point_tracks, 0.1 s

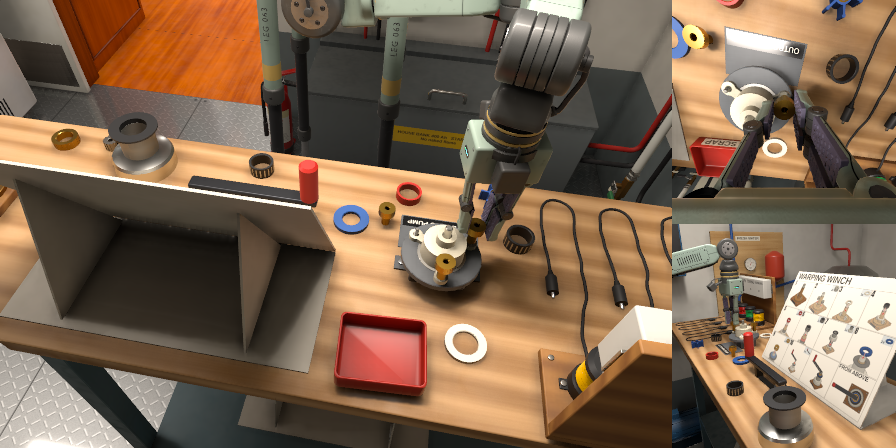R 190 -5 652, -2 64 77, 100 1 1, 23. Base. Camera 587, 2 -64 -77
0: (502.6, 151.4, 0.559)
1: (461.4, 218.8, 0.651)
2: (493.2, 219.2, 0.652)
base: (0.000, 0.000, 0.000)

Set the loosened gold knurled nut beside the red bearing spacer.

0: (503.7, 151.9, 0.559)
1: (471.6, 221.9, 0.648)
2: (484.3, 217.1, 0.654)
